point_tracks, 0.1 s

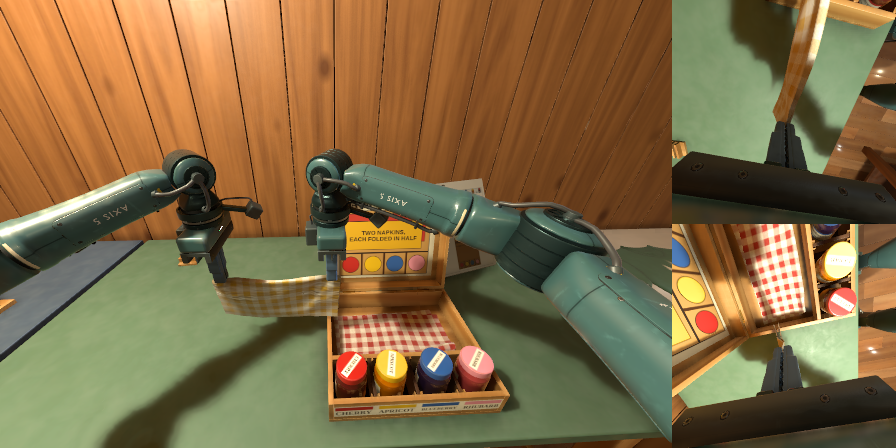R -9 98 490, 0 87 49, 5 49 -87, 2. L -227 101 482, 0 87 49, 4 49 -87, 1. Base. Camera 519, 0 -89 -47
0: (329.8, 219.3, 0.431)
1: (330.5, 268.2, 0.500)
2: (330.9, 275.4, 0.481)
10: (203.7, 220.9, 0.423)
11: (217.6, 277.8, 0.473)
12: (221.7, 270.4, 0.491)
base: (0.000, 0.000, 0.000)

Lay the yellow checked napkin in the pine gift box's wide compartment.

0: (362.3, 217.1, 0.439)
1: (358.4, 264.7, 0.510)
2: (359.9, 272.2, 0.490)
10: (238.8, 219.0, 0.429)
11: (249.4, 274.4, 0.482)
12: (252.2, 266.9, 0.501)
